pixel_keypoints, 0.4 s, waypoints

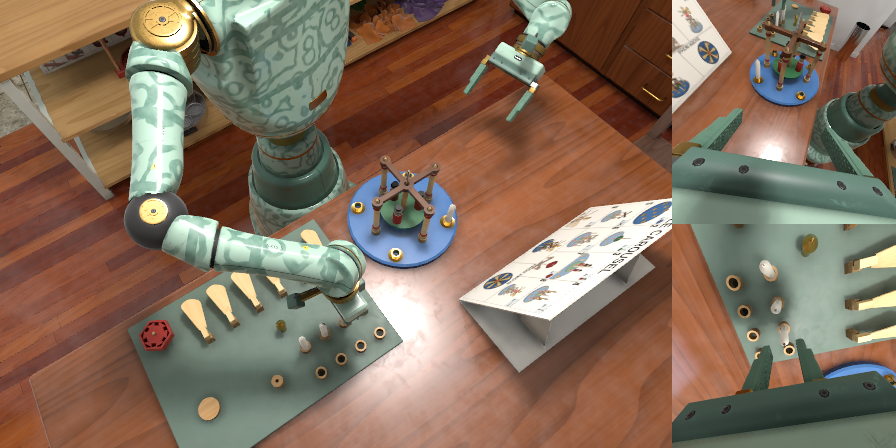R 14 170 930, 5 47 88, -55 -72 42, 34. L 355 -280 1064, -53 79 32, -69 -62 38, 110. Base. Camera 1765, -5 -47 -88

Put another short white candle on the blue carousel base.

R504606552513649546499619545 L685248500
